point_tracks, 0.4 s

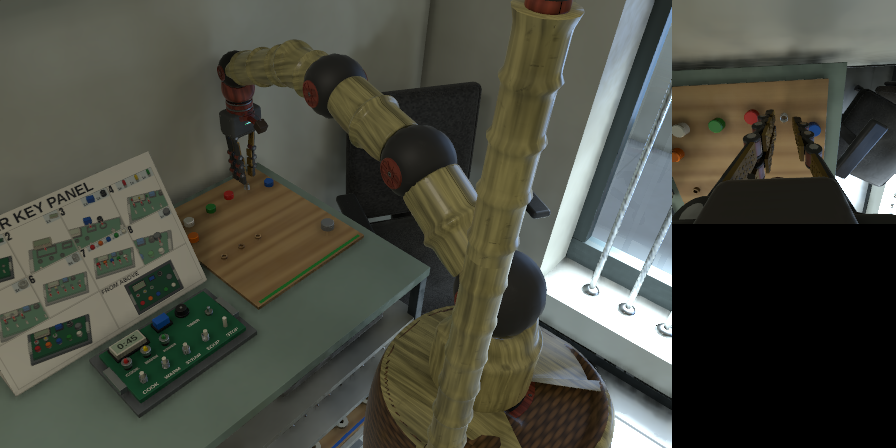R -231 -134 1555, -2 78 63, 70 -44 57, 26. Base. Camera 946, 2 -78 -63
0: (240.7, 129.1, 1.480)
1: (237.2, 173.9, 1.542)
2: (251.2, 166.9, 1.568)
base: (0.000, 0.000, 0.000)

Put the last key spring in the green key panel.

0: (241.3, 134.8, 1.489)
1: (237.8, 179.2, 1.551)
2: (251.7, 172.1, 1.577)
